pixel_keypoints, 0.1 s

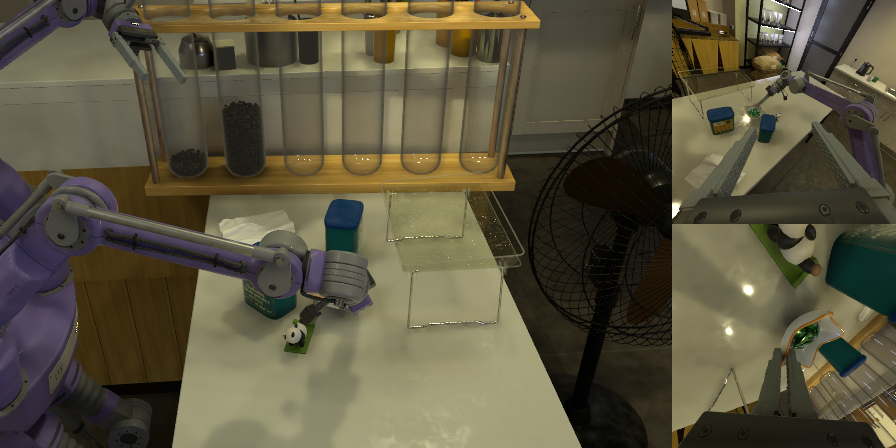R 39 138 1283, 12 24 96, -51 -82 27, 7. L -332 -284 1308, 57 74 -35, -61 10 -79, 80. Camera 1779, -1 -84 -55

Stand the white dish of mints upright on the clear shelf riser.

R503566486518592486514578485 L297217500
